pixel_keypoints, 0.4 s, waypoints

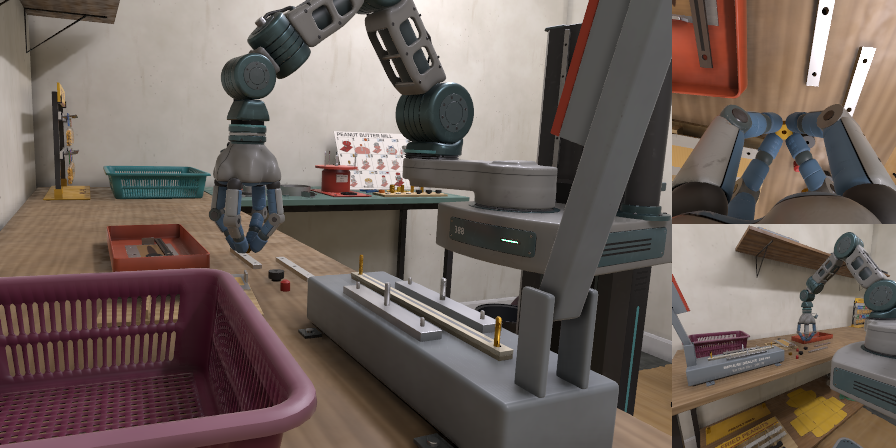R -147 28 914, -4 99 15, 96 7 -26, 13, tips 0 -16 157, 16 0 157, 0 16 157, -16 0 157. Camera 230, 3 -99 -15

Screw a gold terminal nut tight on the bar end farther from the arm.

R426348444418464440431464450t500511495i483500491m500482491r517500491
